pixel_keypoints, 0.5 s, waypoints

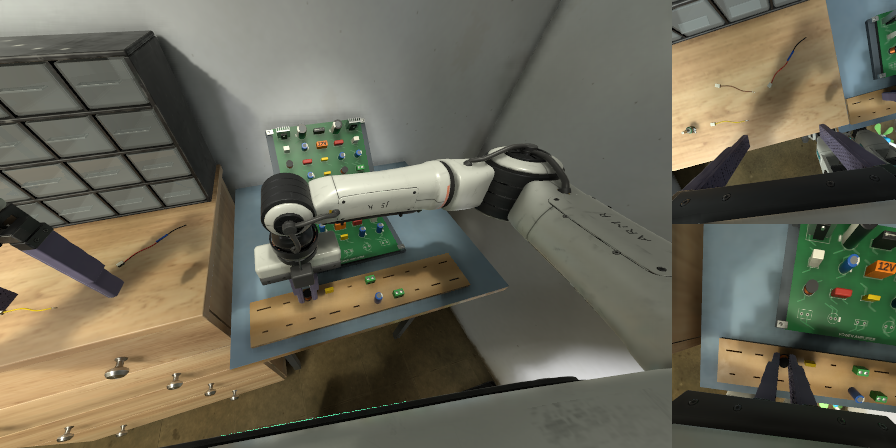R -60 147 470, 0 66 75, 96 -20 17, 16. L -383 94 306, 0 66 75, 99 -10 9, 128. Base. Head -8 49. Camera 1328, 0 -66 -75

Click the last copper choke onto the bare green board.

R471537476471589484481585478 B500500500
